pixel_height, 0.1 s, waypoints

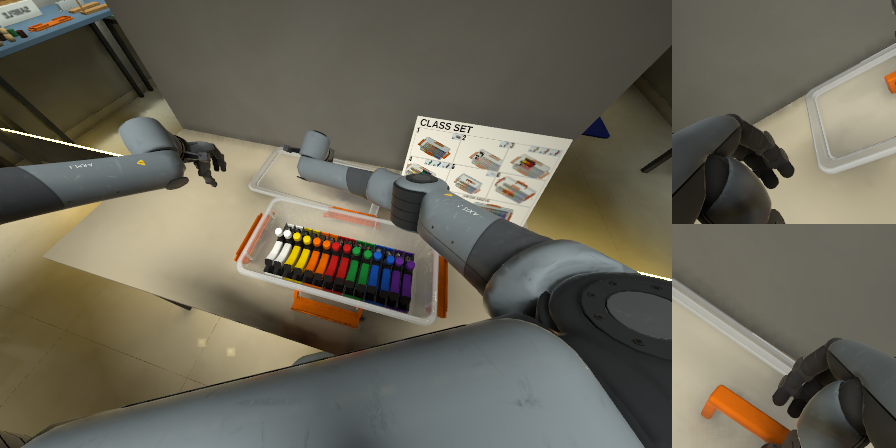R -62 599 645, -10 99 3, 29 0 96, 34, tips 17 21 124, 26 72 125, 6 71 124, -13 40 67. L -348 473 490, -1 100 2, -1 2 -100, 44, tips 17 -17 123, 26 -77 125, 6 -77 124, -13 -40 66. Base. Camera 659, 0 83 56, 100 0 0

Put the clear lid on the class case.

R318172044501501500489t500505500i500493500m500493500r500501500 L215174186500500500501t500499500i500500499m500500500r500500499 B501500500
